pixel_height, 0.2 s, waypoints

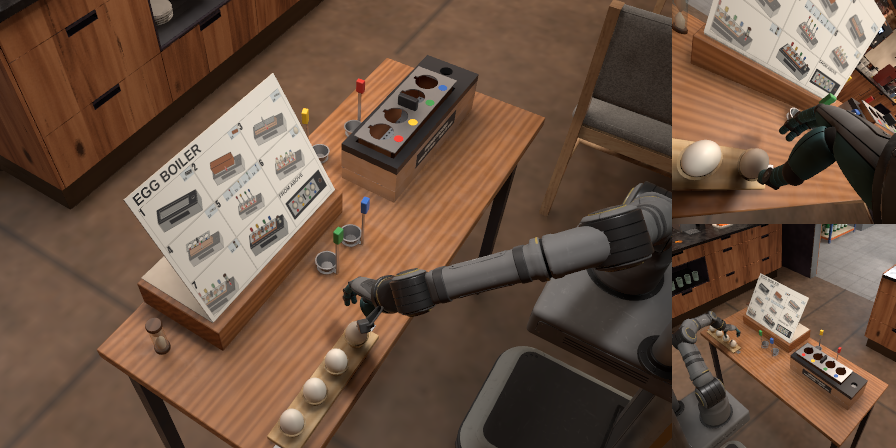R 36 1067 677, -12 99 -6, -46 0 89, 54, tips 12 6 105, 18 72 106, 3 72 106. Base. Camera 1180, 0 77 64, 100 1 0

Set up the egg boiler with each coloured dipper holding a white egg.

R357318099500500500501t500500500i500500500m500500500
